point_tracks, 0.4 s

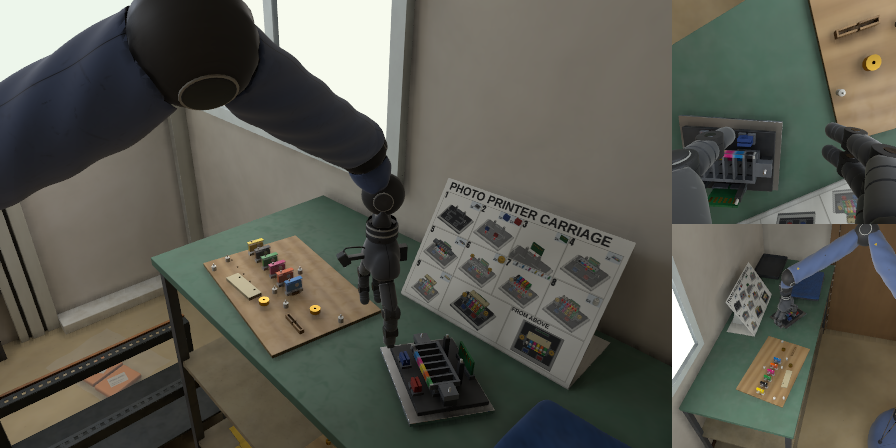R 87 179 1018, 2 88 47, -19 -46 87, 112, tips 0 -74 177, 15 61 178, -15 61 178. Base. Camera 736, -1 -88 -47
0: (380.0, 261.4, 0.961)
1: (387.6, 333.2, 0.960)
2: (370.1, 292.9, 1.075)
3: (0.000, -0.074, 0.177)
4: (0.015, 0.061, 0.178)
5: (-0.015, 0.061, 0.178)
base: (0.000, 0.000, 0.000)

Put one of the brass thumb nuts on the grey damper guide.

0: (336.6, 246.0, 1.025)
1: (341.7, 308.3, 1.039)
2: (332.4, 281.5, 1.124)
3: (0.000, -0.057, 0.177)
4: (0.015, 0.042, 0.178)
5: (-0.015, 0.042, 0.178)
